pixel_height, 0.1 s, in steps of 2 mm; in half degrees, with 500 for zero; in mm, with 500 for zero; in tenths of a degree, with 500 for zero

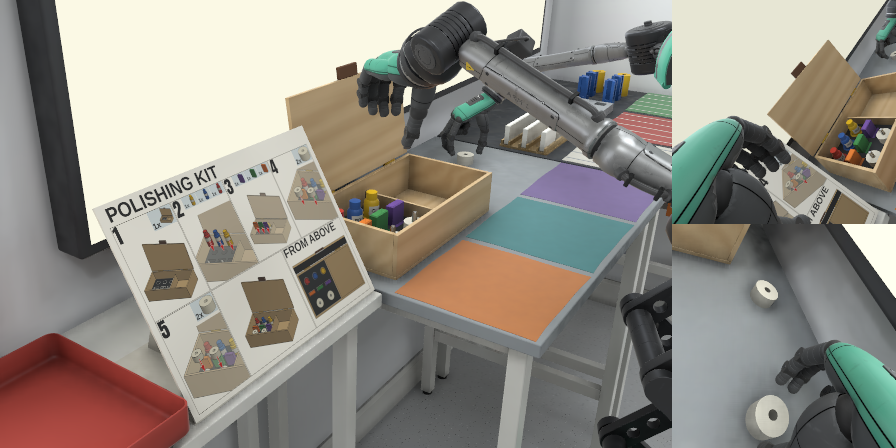R 317 604 1741, -4 100 0, -99 -4 -17, 56, tips 15 11 125, 24 82 125, 6 82 125, -10 41 66, -21 39 59. L 86 298 967, -10 93 35, 26 36 -89, 51, tips 15 -14 125, 21 -80 125, 4 -80 125, -12 -81 122, -28 -83 110. Base. Camera 1439, 0 42 91, 100 0 0

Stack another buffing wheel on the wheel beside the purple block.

R464152413500500500499t500500500i500499500m500499500r500500499l500500499 L399122570500500500501t500500500i500500500m500500500r500500500l500500500 B500500500
